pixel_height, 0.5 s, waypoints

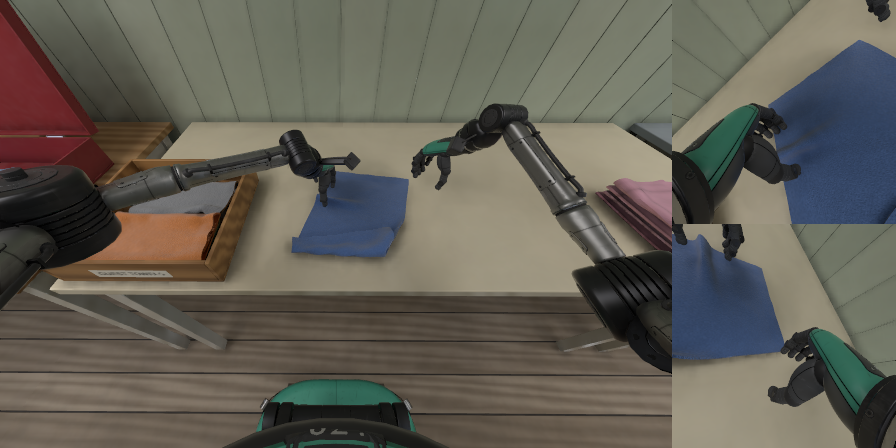R 255 402 493, 7 100 -3, -58 6 81, 58, tips 15 12 124, 21 84 125, 4 86 125, -12 86 122, -27 88 109. L -23 434 472, 7 100 -1, -19 1 -98, 61, tips 15 -9 124, 21 -85 125, 4 -85 125, -13 -84 122, -27 -85 110. Base. Head 0 42. Camera 468, 0 77 64, 100 0 0

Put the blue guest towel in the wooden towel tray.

R399189069504569513503t500497500i500501500m500499500r500500500l500500500 L327189038500515500501t500501500i500500500m500500500r500498500l499498499 B500500500
